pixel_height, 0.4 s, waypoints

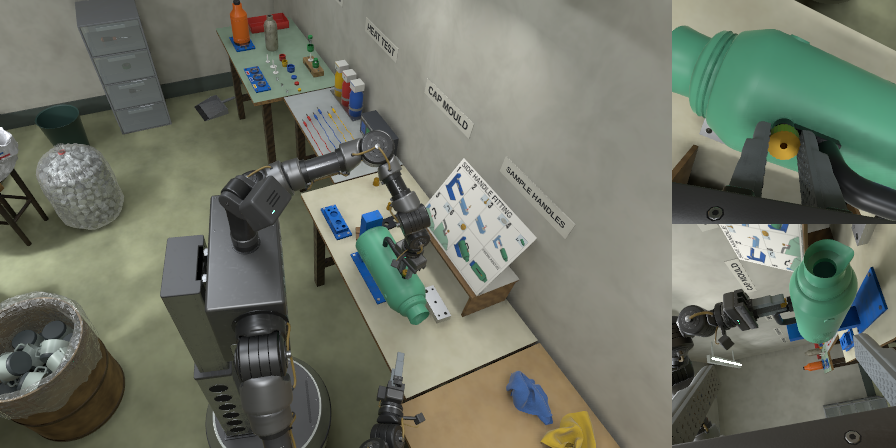R 221 1267 538, 22 0 98, 0 100 0, 110. L 277 1253 864, 0 100 0, -55 0 84, 23. Base. Camera 1505, 2 76 65, 100 -3 0

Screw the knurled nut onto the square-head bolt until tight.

R397364238500500500500 L405271254500489500515 B500500500
